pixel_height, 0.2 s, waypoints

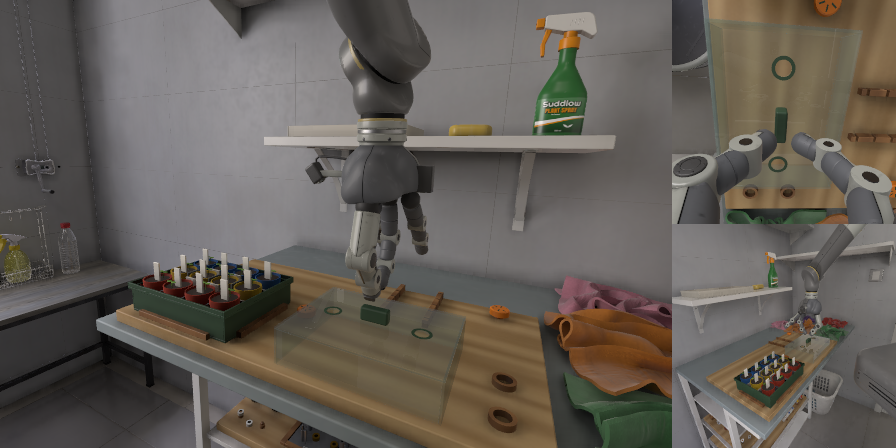R 59 157 430, 2 100 5, 46 -5 89, 13, tips 0 -19 175, 30 123 159, 0 17 178, -30 124 157. Base. Camera 294, 1 19 98, 100 -3 0

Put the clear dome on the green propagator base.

R377280133500500500501t500500500i500502498m500500500r500500500 B500500500
